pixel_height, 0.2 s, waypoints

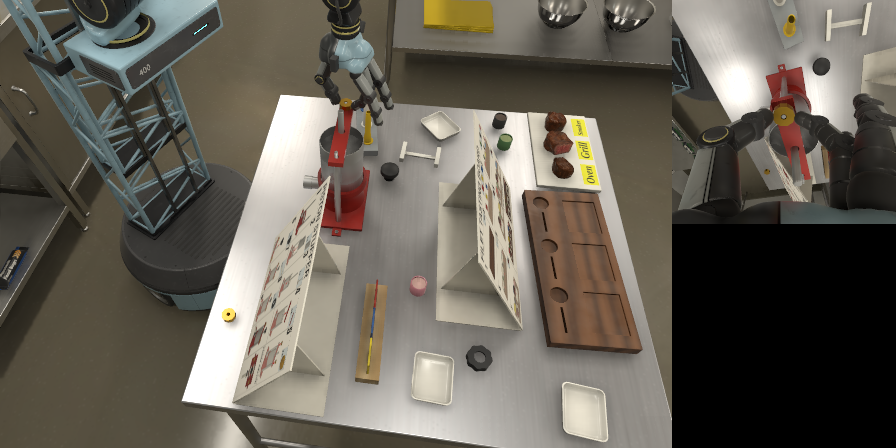R 5 747 908, -1 100 0, 91 0 -42, 28, tips 0 -27 176, 30 98 176, 0 25 177, -30 96 176. Base. Camera 1024, -2 81 59, 100 2 0

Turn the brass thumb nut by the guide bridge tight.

R345096284500500500501t500500499i500499500m500501499r500500500 B500500500
